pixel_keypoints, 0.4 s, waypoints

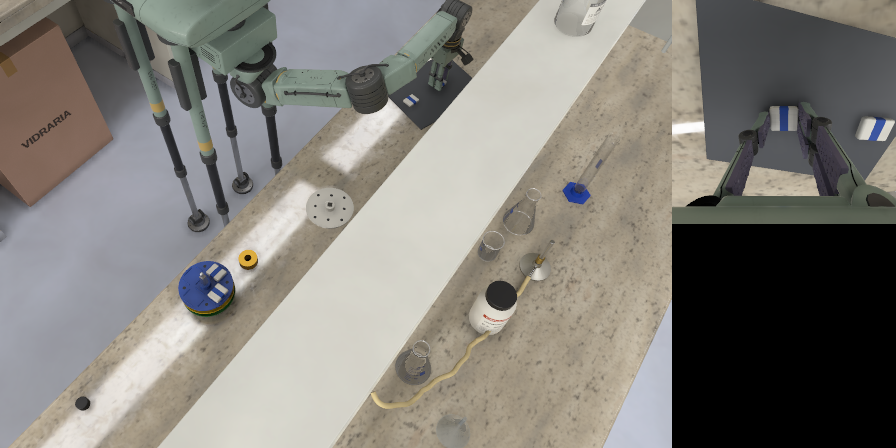R 324 -451 1788, -2 52 86, -69 61 -38, 35. Base. Camera 2219, 2 -52 -86

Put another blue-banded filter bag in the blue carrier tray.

R610224478608264478599275480 B500500500
